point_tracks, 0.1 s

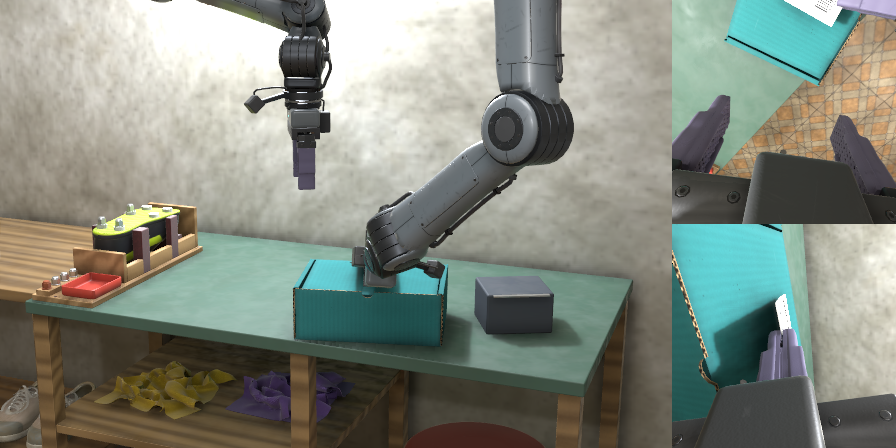R 63 68 1872, -11 12 99, 5 -99 12, 0. L -56 -84 1882, 0 97 26, 12 26 -96, 94. Base. Camera 669, 0 -97 -25
0: (381.8, 255.9, 1.753)
1: (370.9, 267.6, 1.871)
2: (371.5, 256.0, 1.873)
10: (302.1, 107.0, 1.851)
11: (305.9, 182.2, 1.827)
12: (300.1, 168.4, 1.936)
base: (0.000, 0.000, 0.000)

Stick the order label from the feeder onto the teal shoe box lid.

0: (381.2, 265.2, 1.753)
1: (370.1, 280.8, 1.870)
2: (371.2, 260.6, 1.874)
10: (302.1, 107.1, 1.851)
11: (305.9, 182.2, 1.827)
12: (300.1, 168.4, 1.936)
